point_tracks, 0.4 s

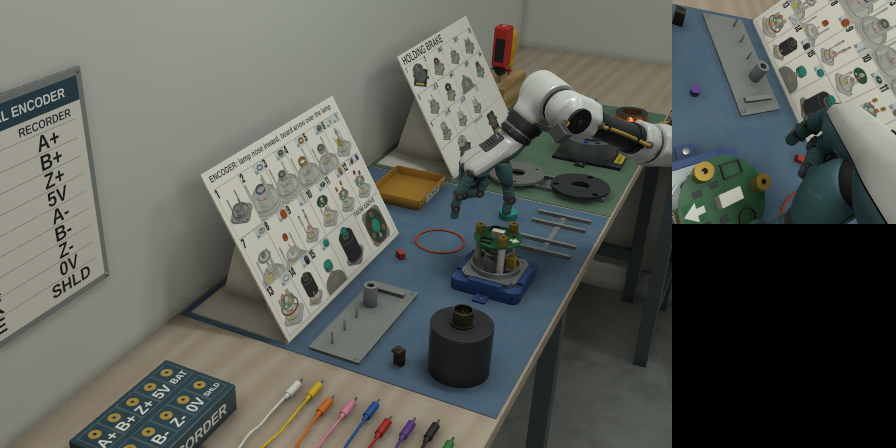R 254 -26 1485, 0 88 47, -98 10 -19, 53, tips 18 2 124, 15 95 125, 7 44 74, -10 40 66, -21 39 60. Base. Camera 797, 0 -89 -46
0: (486.3, 144.7, 1.429)
1: (499.9, 206.4, 1.492)
2: (460.6, 210.3, 1.478)
3: (0.018, 0.002, 0.124)
4: (0.015, 0.095, 0.125)
5: (0.007, 0.044, 0.074)
6: (-0.010, 0.040, 0.066)
7: (-0.021, 0.039, 0.060)
base: (0.000, 0.000, 0.000)

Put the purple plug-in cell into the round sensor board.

0: (486.4, 144.8, 1.429)
1: (505.1, 205.9, 1.494)
2: (455.4, 210.9, 1.476)
3: (0.015, -0.012, 0.123)
4: (0.015, 0.106, 0.124)
6: (-0.010, 0.041, 0.066)
